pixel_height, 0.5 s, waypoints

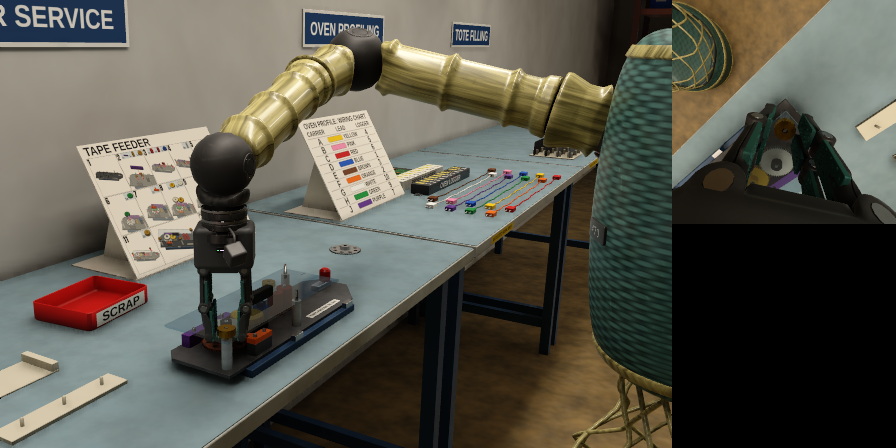R -149 397 941, 0 100 1, -100 0 -5, 32. Base. Camera 488, 0 25 97, 100 -2 0

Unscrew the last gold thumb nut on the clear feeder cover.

R226322090500445500478 B500500500
